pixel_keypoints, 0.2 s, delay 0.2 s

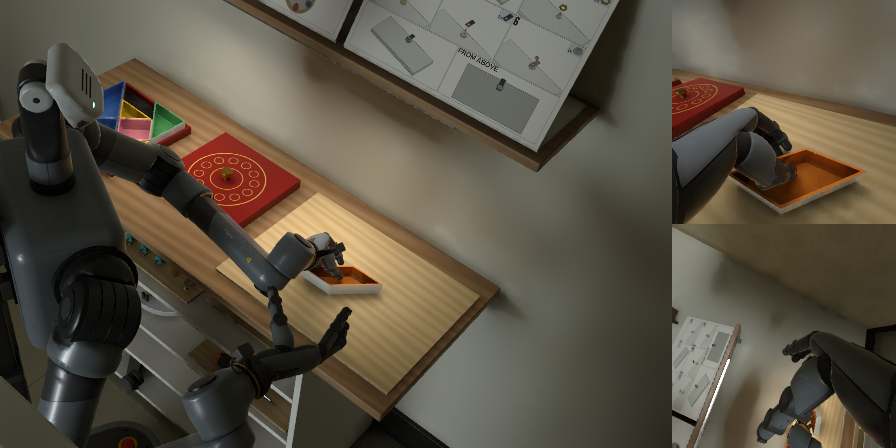R -43 127 1292, 13 -77 62, 91 35 24, 96, tips 17 -13 122, 29 106 123, 6 107 125, -18 107 121. L 3 97 1862, 44 60 66, 11 70 -71, 20, tips 17 -29 124, 25 -65 125, 6 -64 124, -13 -40 66. Base. Camera 1399, 12 -71 -69

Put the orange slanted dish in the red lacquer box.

R459724500 L475517501500571503499557499t500494500i500505500m500504501r500500501 B500500500
